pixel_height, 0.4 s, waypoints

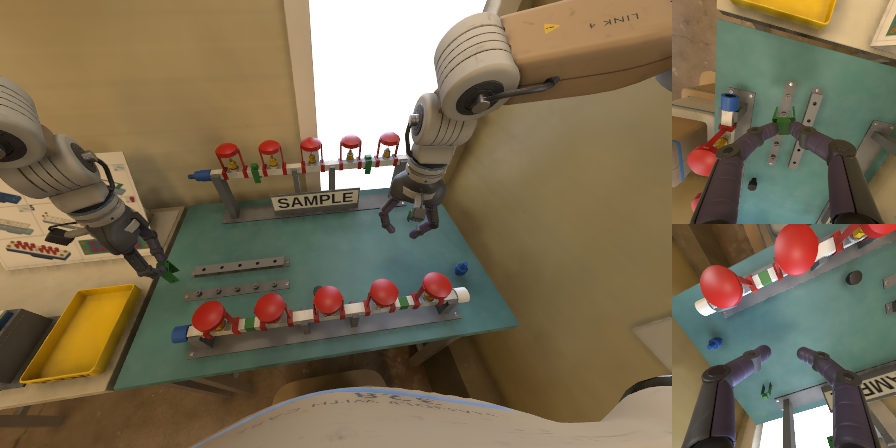R 145 373 307, 0 100 -1, -95 0 30, 30, tips 0 -23 146, 0 23 146. L -363 401 243, -1 100 0, -40 -1 92, 10, tips 0 13 146, 0 -14 146. Base. Camera 585, 0 75 66, 100 0 0

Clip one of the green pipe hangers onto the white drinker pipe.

R402229212500500500501i500500500 L231280187500524500490t500487494i500519491 B500500500
